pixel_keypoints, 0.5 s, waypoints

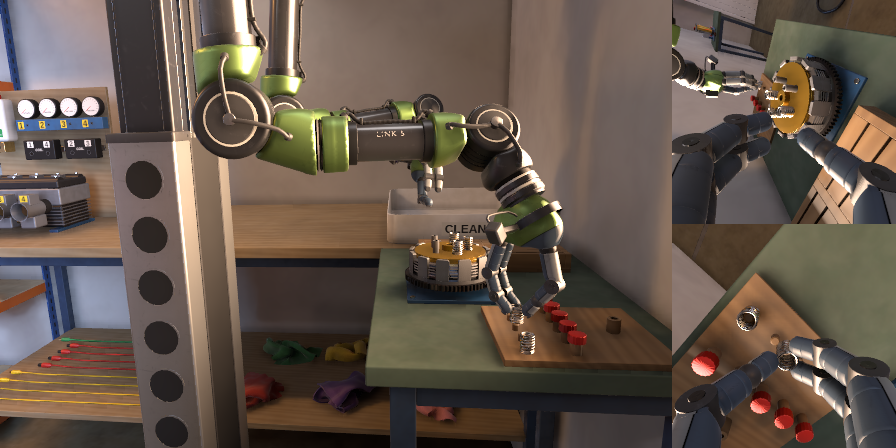R 256 111 679, 0 97 24, -69 -17 71, 9, tips 0 -13 145, 12 13 147, -12 12 147. L 201 -66 1037, 0 65 -76, -11 76 64, 21, tips 0 20 145, 12 -18 146, -12 -18 146. Base. Camera 1167, -3 -98 -20

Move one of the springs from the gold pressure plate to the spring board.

R693498489693627493679620484t500509497i500493497m500492497 L585407500590462498595443502t500500500i500500500m500501500 B500500500
